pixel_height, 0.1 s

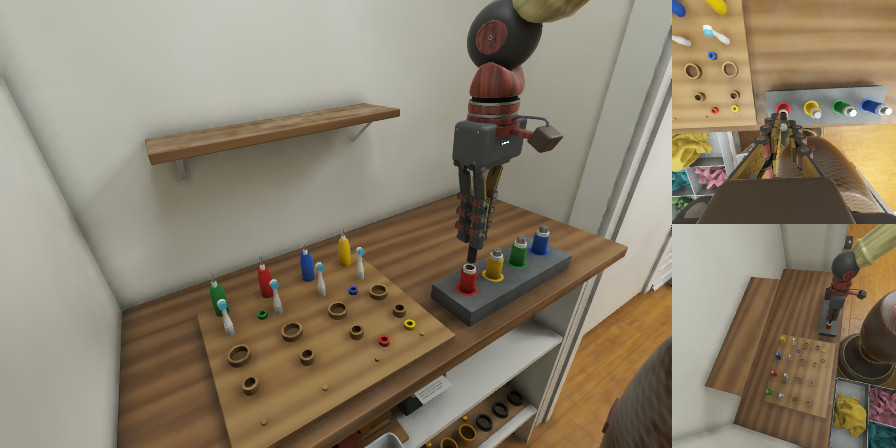R 209 276 461, 1 100 0, 87 0 49, 11. Base. Camera 432, -3 47 88, 100 7 0

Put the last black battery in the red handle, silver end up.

R475232153500500500489 B500500500
